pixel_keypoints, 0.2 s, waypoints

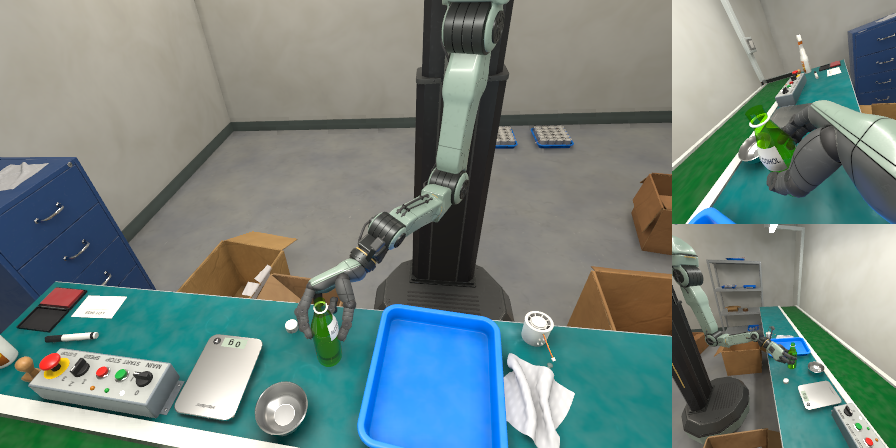R -24 227 785, -7 95 -30, -98 -1 19, 50, tips 20 19 148, 30 88 150, 8 90 149, -14 49 73. Camera 1501, -11 -78 -61

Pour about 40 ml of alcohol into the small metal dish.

R487569478495657490470654485t501515498i499494499m500492498r500501499
